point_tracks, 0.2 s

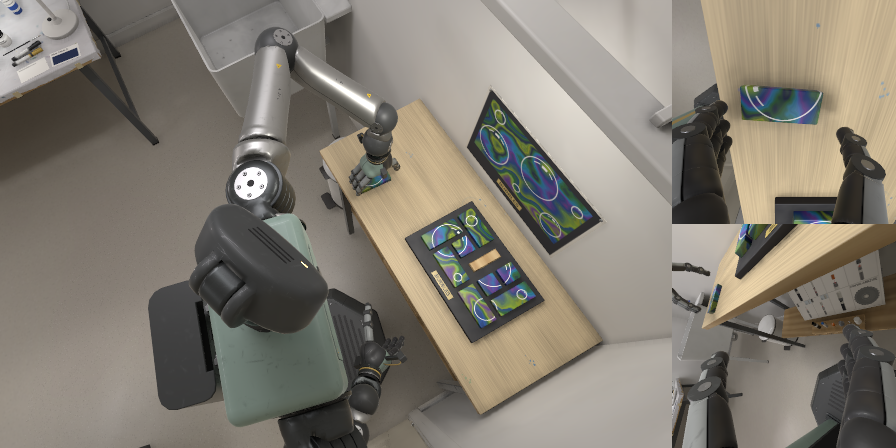R 132 292 1187, 28 -60 75, 56 74 38, 126, tips 0 -75 145, 23 74 147, 0 74 147, -23 74 147. L 123 -146 1276, 7 28 96, 90 -42 6, 125, tips 0 72 145, 23 -71 147, 0 -71 147, -23 -71 147. Base. Camera 1221, -9 -33 -94
0: (372.1, 360.3, 1.097)
1: (367.5, 308.0, 1.159)
2: (393.6, 340.8, 1.215)
3: (0.000, -0.075, 0.145)
4: (0.023, 0.074, 0.147)
5: (0.000, 0.074, 0.147)
6: (-0.023, 0.074, 0.147)
10: (375.7, 159.0, 1.161)
11: (395.9, 166.0, 1.280)
12: (353.6, 185.6, 1.272)
13: (0.000, 0.072, 0.145)
14: (0.023, -0.071, 0.147)
15: (0.000, -0.071, 0.147)
16: (-0.023, -0.071, 0.147)
base: (0.000, 0.000, 0.000)

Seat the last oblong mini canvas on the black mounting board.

0: (372.2, 360.3, 1.097)
1: (367.5, 308.1, 1.159)
2: (393.7, 340.9, 1.215)
10: (372.0, 155.8, 1.170)
11: (392.2, 162.9, 1.289)
12: (350.2, 182.3, 1.281)
13: (0.000, 0.072, 0.146)
14: (0.023, -0.070, 0.147)
15: (0.000, -0.070, 0.147)
16: (-0.023, -0.070, 0.147)
